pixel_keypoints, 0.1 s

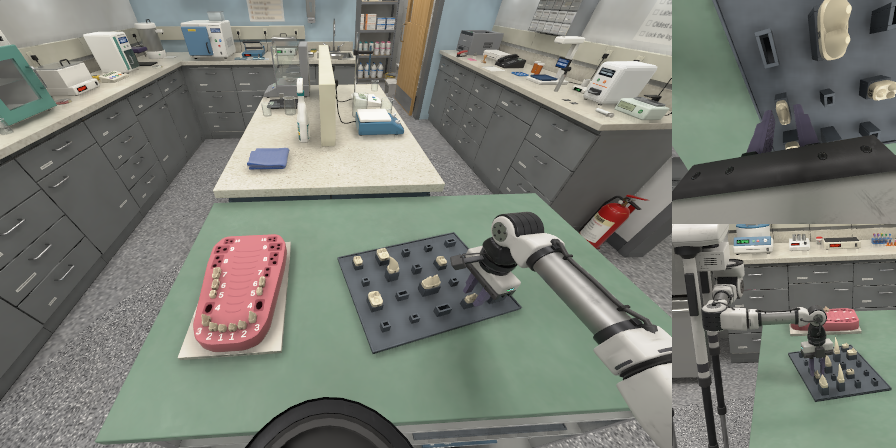R 343 177 634, 0 74 67, -27 -65 71, 28. Base. Head -3 42. Camera 606, 0 -74 -67

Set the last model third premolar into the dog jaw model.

R654562507641619506629595506 B500500500 E500500
